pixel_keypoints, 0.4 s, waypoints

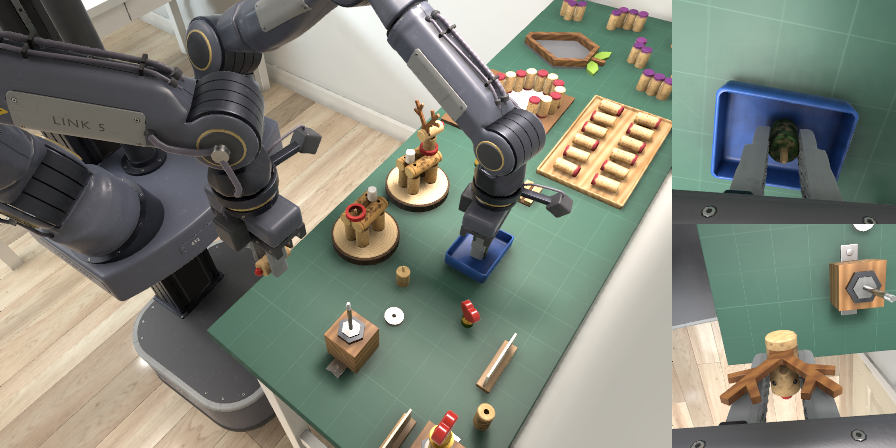R -84 45 615, 8 63 78, 75 47 -46, 21. L 240 35 794, 8 63 77, -56 67 -49, 21. Base. Camera 685, -8 -63 -77

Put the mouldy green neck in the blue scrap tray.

R414458500428546492439558508 L656457499636547495649513503
